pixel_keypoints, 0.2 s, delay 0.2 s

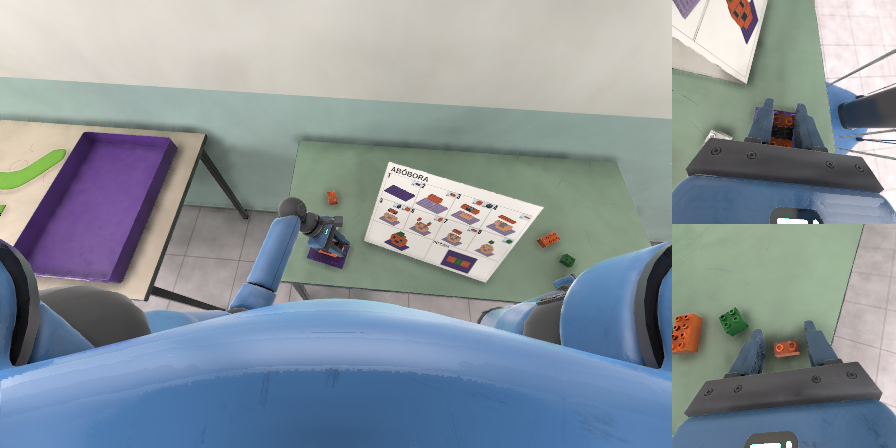R 769 200 861, 72 -3 69, 39 84 -38, 56. L 21 76 860, 61 50 61, -31 87 -39, 30. Base. Camera 891, 0 -41 -91

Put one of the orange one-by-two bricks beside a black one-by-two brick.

R733603504729576504746609503 L481507501504539508507531494 B500500500
